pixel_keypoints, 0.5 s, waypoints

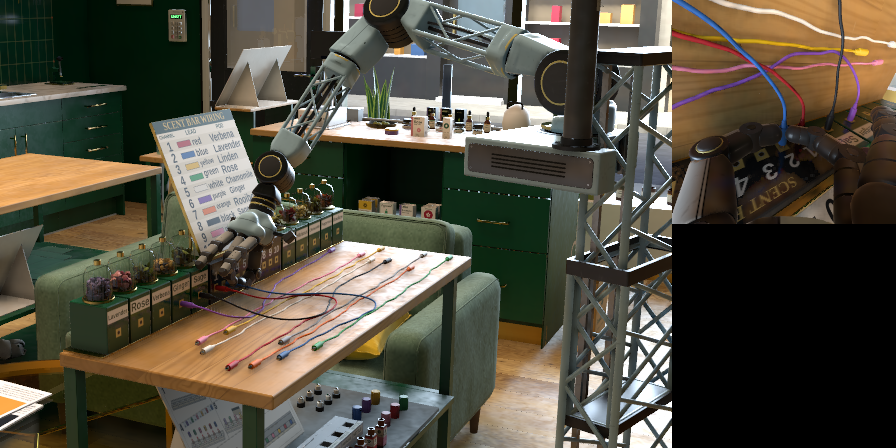R -227 137 2316, -31 92 -23, -34 -34 -88, 3, tips 0 -15 158, 30 115 165, 0 12 161, -30 117 163. Base. Camera 1569, 2 -98 -22

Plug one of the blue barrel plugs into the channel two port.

R414516501398591500394587502t500517489i500485510m500475482r500491506 B500500500
